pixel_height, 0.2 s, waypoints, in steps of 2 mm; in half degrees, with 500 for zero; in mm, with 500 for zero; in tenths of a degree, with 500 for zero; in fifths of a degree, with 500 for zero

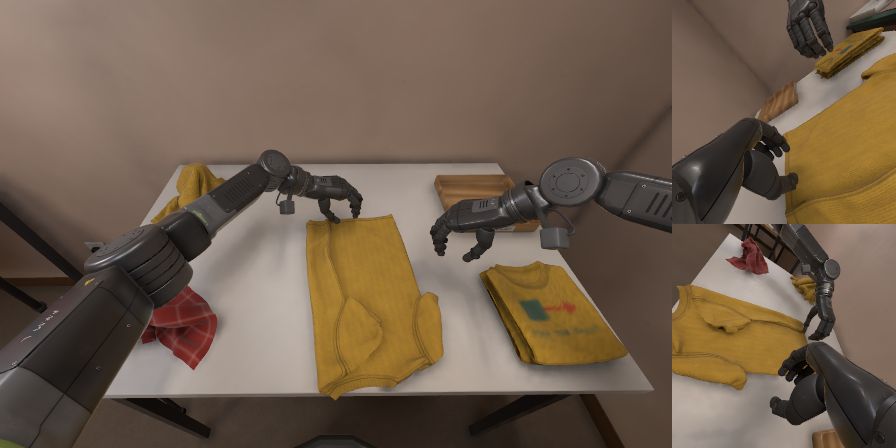R 233 444 349, 0 100 -1, -91 0 41, 32, tips 15 23 124, 21 71 125, 4 70 125, -13 71 121, -28 73 109. L 23 509 517, 33 94 6, -93 33 -17, 32, tips 15 -23 124, 21 -70 125, 4 -71 125, -13 -71 122, -27 -72 110. Base. Head 0 42. Camera 1347, 0 72 69, 100 0 0

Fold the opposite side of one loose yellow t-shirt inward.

R453250451500499500501t500500500i500500500m500501500r500500500l500500500 L342215422500500500501t500501500i500500500m499499500r500499500l500500500 B500500500 E499500
